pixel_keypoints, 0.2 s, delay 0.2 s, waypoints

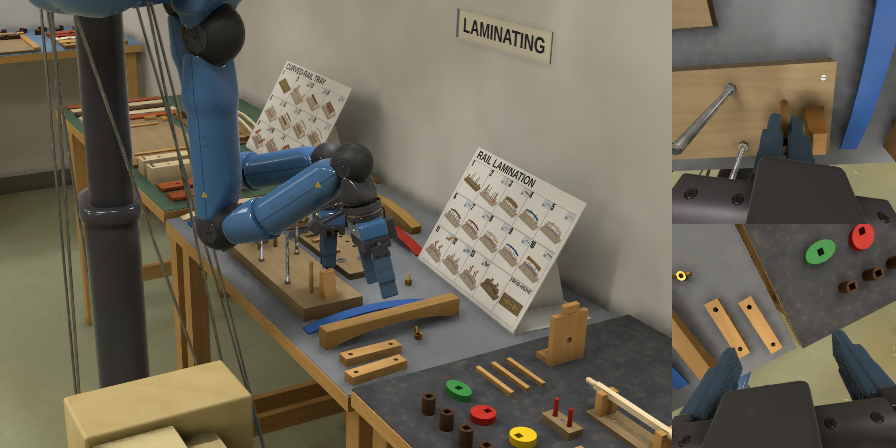R 80 105 1775, 23 94 24, 22 19 -96, 94. L -17 77 2122, -1 93 36, 24 35 -91, 8. Base. Camera 935, 1 -93 -36

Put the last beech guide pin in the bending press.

R528492500 L491479501492559503490553499 B500500500
